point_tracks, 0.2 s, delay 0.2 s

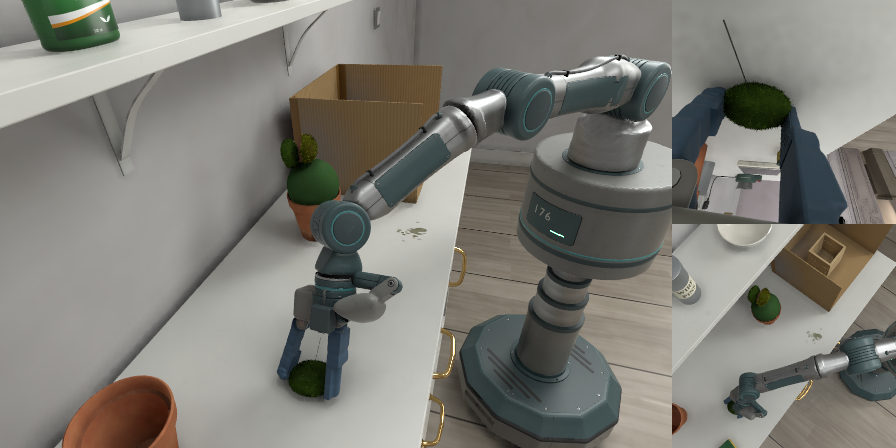R -11 249 610, -7 99 8, 90 9 -44, 66. Camera 563, -6 -83 -56
0: (332.8, 309.3, 0.601)
1: (303.3, 378.5, 0.629)
2: (353.3, 393.9, 0.591)

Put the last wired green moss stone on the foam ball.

0: (336.7, 303.5, 0.610)
1: (307.6, 371.9, 0.638)
2: (356.9, 386.6, 0.601)
